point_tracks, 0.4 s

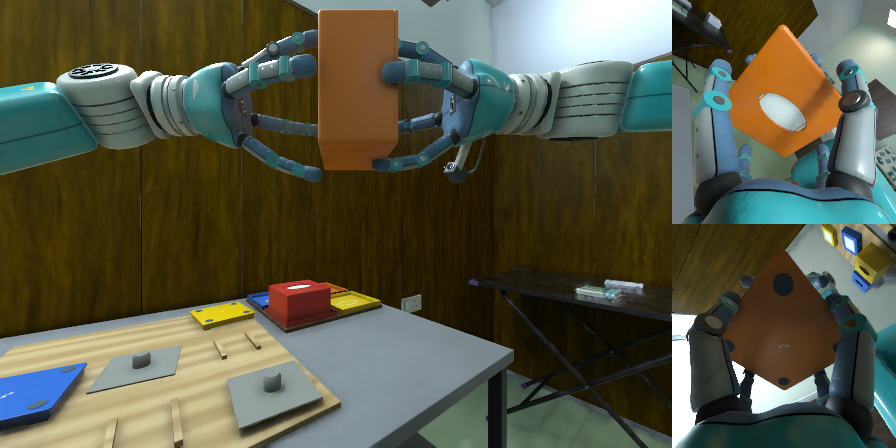R 52 -128 283, -100 1 1, -1 1 -100, 114, tips 0 -64 124, 61 0 125, 0 64 124, -62 0 125. L -27 -128 282, 100 0 0, 0 -100 0, 126, tips 0 73 123, 73 0 123, 0 -73 123, -73 0 123. Base. Head 0 0. Camera 242, 0 -100 0
0: (492.7, 104.8, 0.282)
1: (373.9, 128.1, 0.350)
2: (396.6, 70.1, 0.216)
3: (0.000, -0.064, 0.124)
4: (0.061, 0.000, 0.125)
5: (0.000, 0.064, 0.124)
6: (-0.062, 0.000, 0.125)
10: (200.6, 106.2, 0.282)
11: (310.3, 38.9, 0.282)
12: (310.8, 172.9, 0.283)
13: (0.000, 0.073, 0.123)
14: (0.073, 0.000, 0.123)
15: (0.000, -0.073, 0.123)
16: (-0.073, 0.000, 0.123)
base: (0.000, 0.000, 0.000)
head: (0.001, 0.002)

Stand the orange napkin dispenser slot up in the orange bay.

0: (492.8, 104.6, 0.282)
1: (374.6, 125.7, 0.342)
2: (394.6, 74.5, 0.223)
3: (0.000, -0.024, 0.123)
4: (0.004, 0.000, 0.115)
5: (-0.002, 0.001, 0.113)
6: (-0.004, 0.000, 0.115)
10: (213.0, 106.2, 0.282)
11: (322.6, 39.0, 0.282)
12: (323.1, 172.8, 0.283)
13: (0.000, 0.074, 0.123)
15: (0.000, -0.074, 0.123)
16: (-0.074, 0.000, 0.123)
